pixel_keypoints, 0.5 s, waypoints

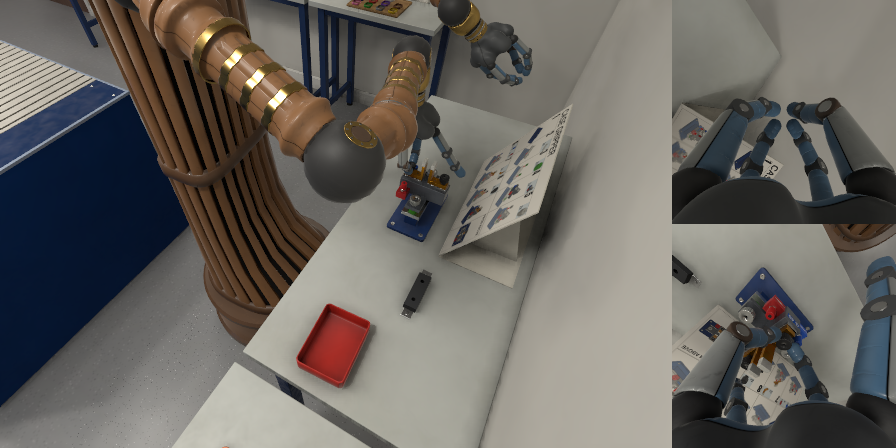R 195 -155 1010, 13 67 73, 44 -70 56, 18, tips 0 -19 178, 132 0 169, 1 19 179, -127 0 172. L 531 -438 1135, 79 44 42, 32 -89 34, 19, tips 0 19 179, 20 0 179, 0 -19 179, -19 0 179. Base. Camera 845, 0 -63 -78

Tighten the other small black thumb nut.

R579346507569410509578408491t500508496i489500507m499485493r498500498 L654236500t500501500i500501500m500500500r500500500 B500500500
